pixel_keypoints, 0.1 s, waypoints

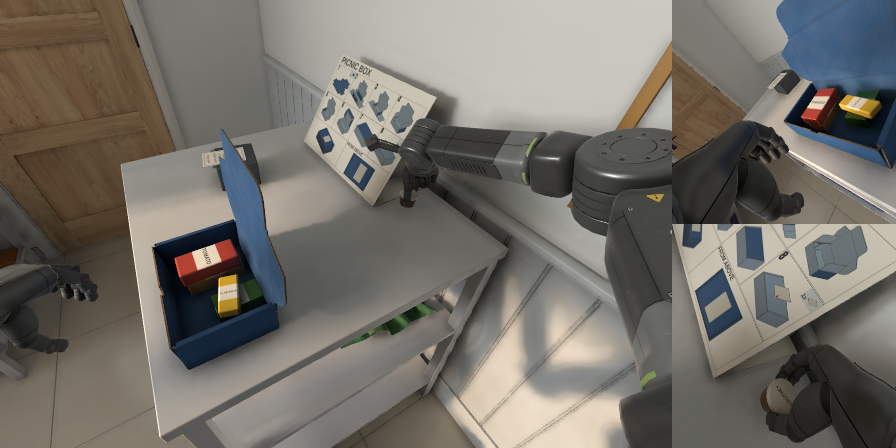R 183 -71 795, -1 74 67, 37 -62 69, 35, tips 15 19 124, 24 69 125, 6 68 126, -10 40 60, -21 40 54. L -363 129 439, 0 59 81, -5 81 -59, 54, tips 15 -12 124, 21 -81 125, 4 -81 125, -12 -82 121, -28 -84 109. Base. Head -15 40. Camera 1394, 1 -74 -67

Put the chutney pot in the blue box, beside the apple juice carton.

R587375440576452452579438441t501513498i499493498m500493498r500501497l500501498 L162581497222677501250604495t500500500i500500500m500500500r500500500 B500500501 E501500
